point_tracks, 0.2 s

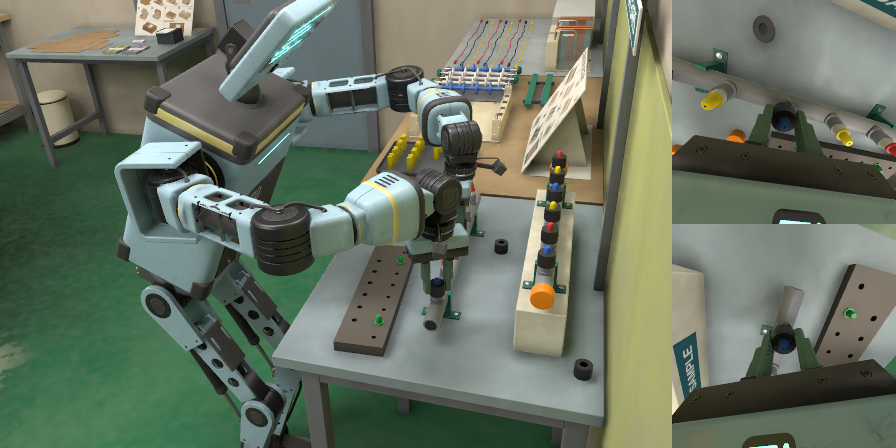R 199 121 1277, 8 87 49, -98 15 -10, 30. L 285 -3 1482, 9 87 49, -25 49 -83, 30. Base. Camera 855, -8 -87 -49
0: (435.6, 231.7, 1.218)
1: (447.9, 282.1, 1.279)
2: (423.6, 286.1, 1.274)
10: (459.5, 174.6, 1.423)
11: (458.0, 227.4, 1.461)
12: (460.0, 216.6, 1.503)
base: (0.000, 0.000, 0.000)

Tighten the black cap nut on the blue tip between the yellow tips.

0: (435.0, 231.9, 1.218)
1: (446.3, 285.7, 1.269)
2: (424.9, 283.0, 1.283)
10: (459.5, 174.8, 1.423)
11: (453.7, 225.7, 1.469)
12: (464.3, 218.2, 1.495)
